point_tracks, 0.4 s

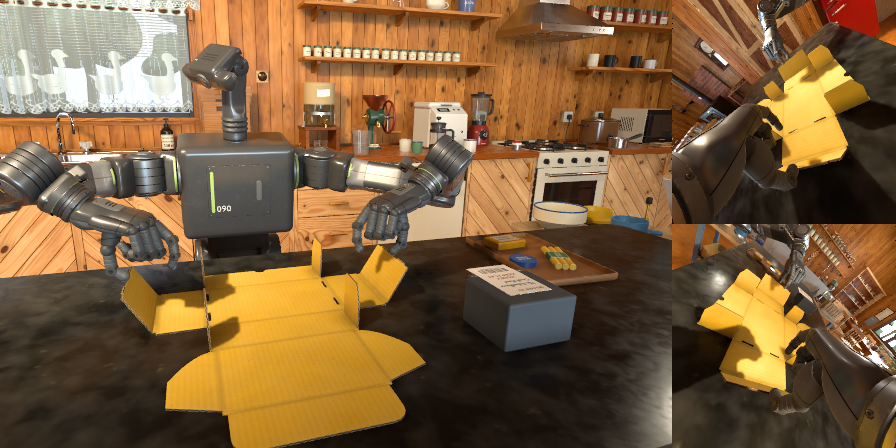R -303 76 738, 24 93 28, 97 -25 3, 40, tips 15 9 117, 15 86 119, 6 43 75, -10 40 66, -21 39 59. L 76 48 854, -22 97 14, 84 12 53, 40, tips 14 -9 117, 15 -86 119, 6 -43 75, -10 -40 66, -21 -39 59. Base. Camera 353, 1 -96 -27
0: (120.1, 199.8, 0.705)
1: (129.2, 274.9, 0.737)
2: (165.7, 265.3, 0.739)
3: (0.015, 0.009, 0.117)
4: (0.015, 0.086, 0.119)
5: (0.006, 0.043, 0.075)
6: (-0.010, 0.040, 0.066)
7: (-0.021, 0.039, 0.059)
10: (391.1, 185.9, 0.838)
11: (388.3, 250.1, 0.870)
12: (362.6, 247.2, 0.838)
13: (0.014, -0.009, 0.117)
14: (0.015, -0.086, 0.119)
15: (0.006, -0.043, 0.075)
16: (-0.010, -0.040, 0.066)
17: (-0.021, -0.039, 0.059)
base: (0.000, 0.000, 0.000)

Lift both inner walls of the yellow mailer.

0: (130.9, 193.8, 0.706)
1: (141.7, 268.5, 0.740)
2: (175.5, 259.2, 0.741)
3: (0.017, 0.013, 0.117)
10: (383.2, 182.0, 0.831)
11: (379.2, 246.8, 0.862)
12: (354.4, 243.5, 0.831)
13: (0.017, -0.012, 0.117)
